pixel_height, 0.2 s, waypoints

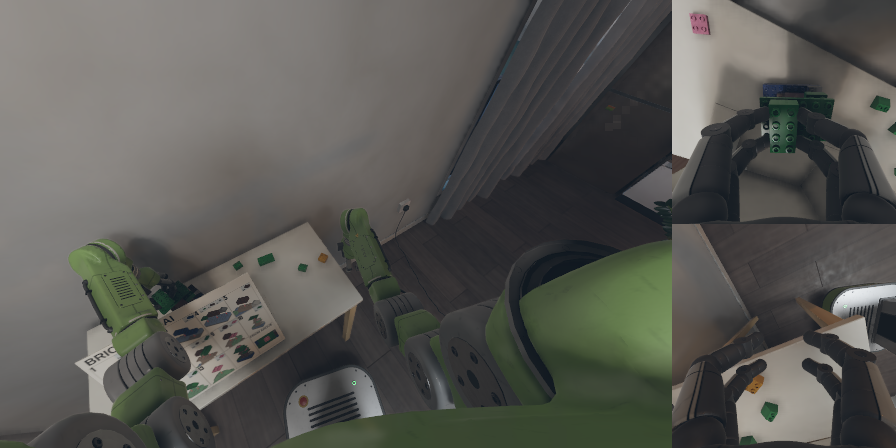R 57 839 438, -1 100 -1, 19 -1 -98, 44, tips 18 -30 147, 18 30 146, -18 30 147, -18 -30 147. L -548 747 261, -1 100 -1, 57 1 82, 25, tips 18 19 146, 18 -21 146, -18 -21 146, -18 20 146. Base. Camera 909, 0 81 59, 100 0 0

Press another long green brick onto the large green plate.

R350260070500500500499t500499500i500501500m500500500r500500500 L162297156500500500486t500472486i500542476m500540477r500461478 B500500500
